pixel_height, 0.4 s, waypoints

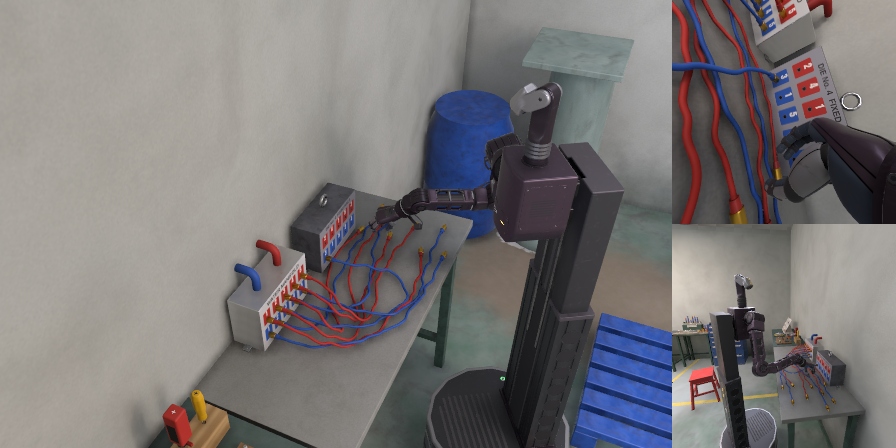R 121 1428 1772, -16 91 39, -98 -11 -15, 33, tips 13 17 104, 20 62 105, 5 62 105, -9 34 56, -18 33 50. Base. Camera 1508, -2 62 78, 100 3 0

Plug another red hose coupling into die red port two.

R389226054485546496501t500500500i500500500m500500500r500500500l500500500 B500500500
